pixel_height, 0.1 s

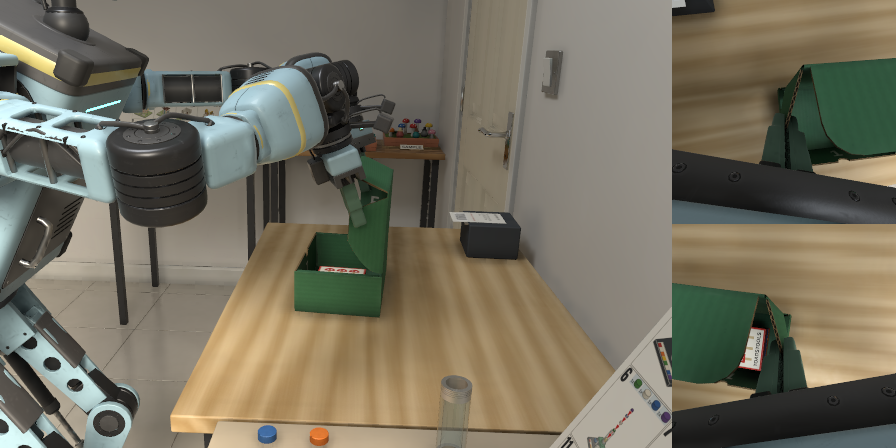R 40 262 901, 33 94 9, 22 1 -97, 2. L 65 261 1127, 31 94 -15, -42 0 -91, 2. Base. Camera 437, 1 29 96, 100 -2 0

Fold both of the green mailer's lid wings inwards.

R355214175499530500498 L363185176500470499498 B500500500
